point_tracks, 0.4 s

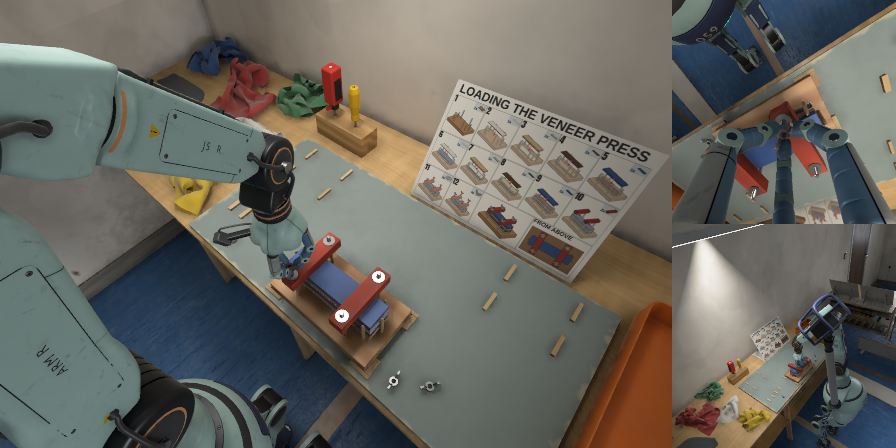R -88 75 673, 6 64 76, 24 -75 61, 12, tips 0 -14 147, 11 7 146, -13 7 146. Base. Camera 741, -7 -61 -79
0: (275.7, 221.8, 0.581)
1: (284.9, 270.6, 0.663)
2: (290.5, 256.4, 0.683)
3: (0.000, -0.014, 0.147)
4: (0.011, 0.007, 0.146)
5: (-0.013, 0.007, 0.146)
base: (0.000, 0.000, 0.000)

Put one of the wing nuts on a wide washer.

0: (276.7, 224.5, 0.587)
1: (286.9, 269.9, 0.672)
2: (290.3, 260.9, 0.685)
3: (0.000, -0.006, 0.144)
4: (0.008, 0.002, 0.144)
5: (-0.009, 0.002, 0.143)
